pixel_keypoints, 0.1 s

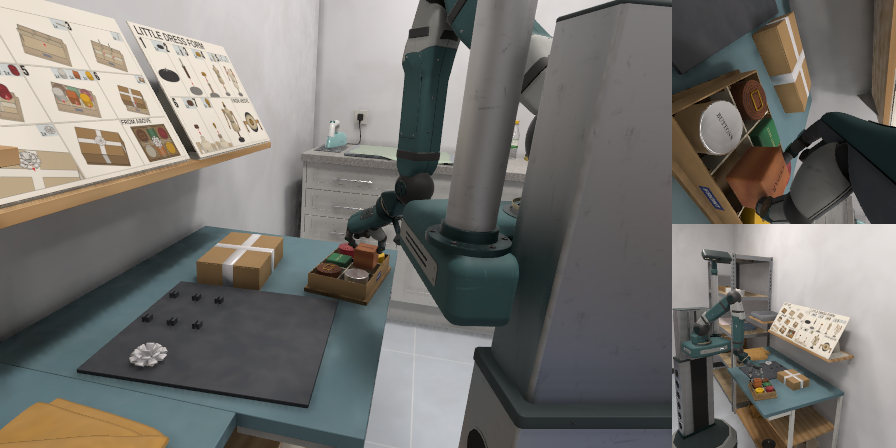R 75 55 992, 15 64 75, -93 -16 33, 29, tips 15 17 124, 16 77 125, 6 45 63. Base. Camera 439, 6 -95 -30

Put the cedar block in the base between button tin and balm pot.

R525497506535546508522543503t501511498i501489498m500500500 B500500500
